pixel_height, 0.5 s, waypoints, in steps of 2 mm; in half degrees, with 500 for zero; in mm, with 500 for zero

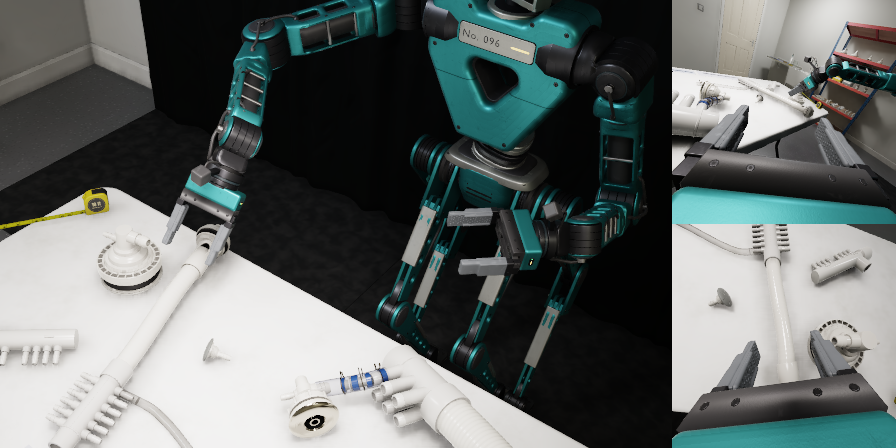R -232 879 1030, -41 77 -48, -91 -29 30, 72. L 226 826 995, -100 0 -9, -9 -17 98, 94. Camera 1729, 1 62 78, 100 -2 0

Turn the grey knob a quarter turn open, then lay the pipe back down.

R194233436500500500500 L460241451500500500500
